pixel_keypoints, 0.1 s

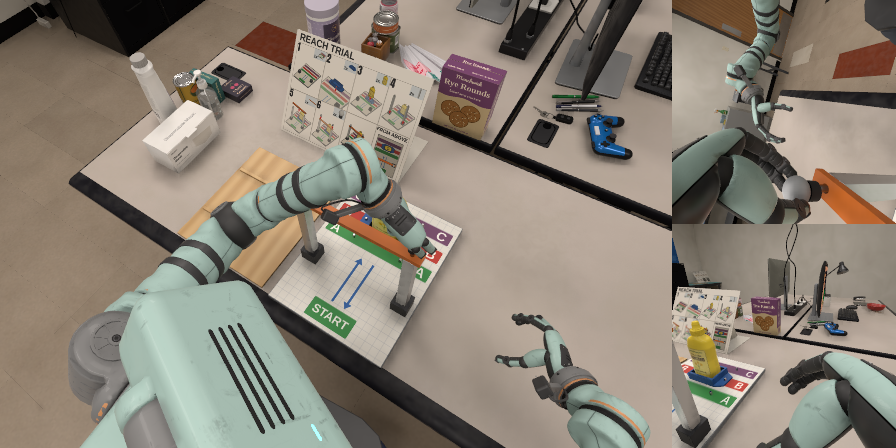R 303 199 729, -54 6 84, 55 -73 41, 68, tips 13 -1 104, 18 79 105, 4 80 106. L 137 35 733, 34 26 90, -66 -62 43, 19, tips 12 -20 104, 18 -53 106, 4 -50 105. Base. Camera 975, -6 -52 -85

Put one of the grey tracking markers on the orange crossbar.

R743689500662704499683636502t500499500m500500500 L565501500572522496583535505t501488497i499508498m500505498 B500500500
